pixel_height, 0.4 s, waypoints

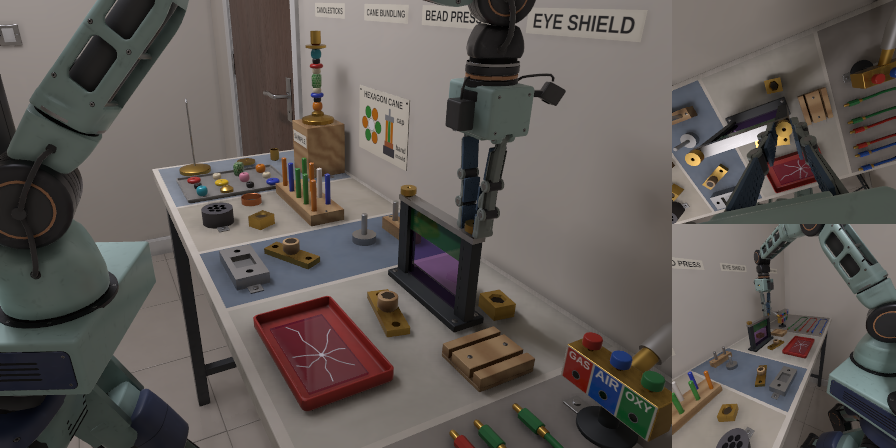R 188 284 642, 0 100 0, 35 0 -94, 25. Base. Camera 461, -1 41 91, 100 1 0

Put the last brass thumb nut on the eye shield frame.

R475213182499524499475 B500500500
